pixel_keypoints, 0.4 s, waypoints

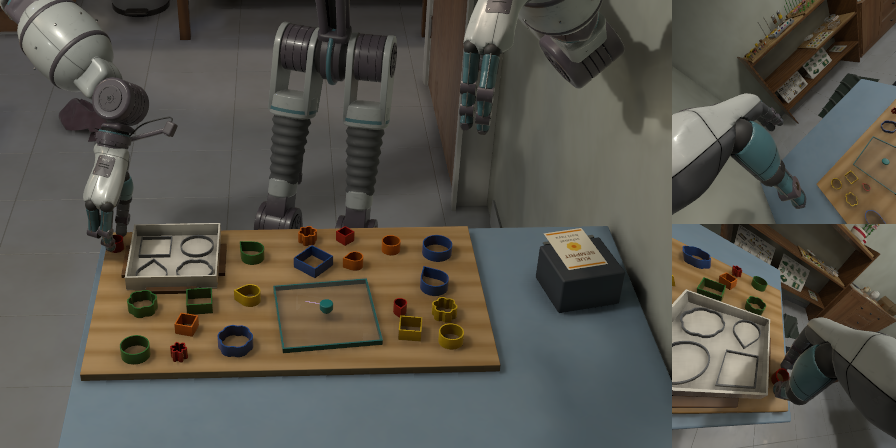R -417 22 2112, -1 81 58, -32 55 -77, 13, tips 21 34 154, 23 81 155, 8 54 93. L 212 -187 1636, -1 81 58, 27 -56 79, 119, tips 21 13 152, 30 -130 154, 6 -130 154. Base. Camera 2077, 1 -81 -58

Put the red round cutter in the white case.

R273437500282511497276520502t501507498i501492498m500499496 L650195500 B500500500
